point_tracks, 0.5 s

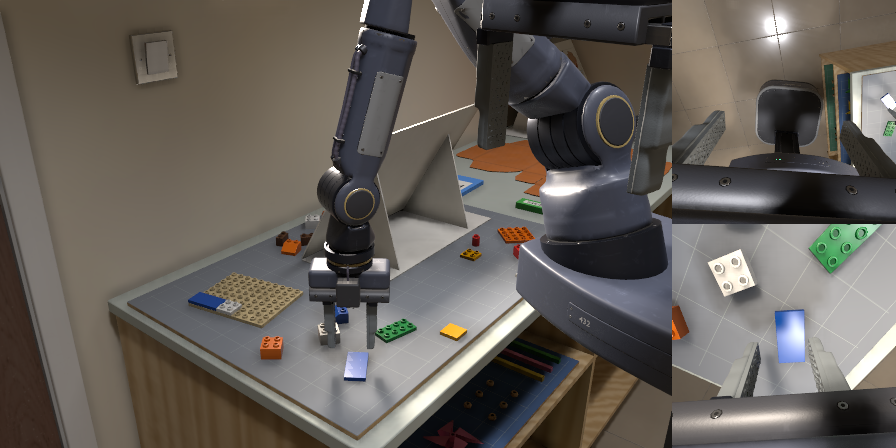R 22 167 927, 3 92 39, 100 1 -9, 46. L 148 -49 417, 3 92 39, -56 -31 77, 110. Base. Camera 577, -3 -92 -39
0: (348.6, 263.7, 0.880)
1: (327.9, 336.7, 0.930)
2: (372.7, 337.8, 0.924)
10: (582.7, -50.7, 0.370)
11: (486.5, 128.6, 0.467)
12: (653.0, 173.2, 0.367)
base: (0.000, 0.000, 0.000)

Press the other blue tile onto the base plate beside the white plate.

0: (353.0, 271.3, 0.880)
1: (332.1, 343.5, 0.931)
2: (376.8, 345.4, 0.923)
10: (582.7, -50.7, 0.370)
11: (486.5, 128.5, 0.467)
12: (652.9, 172.9, 0.367)
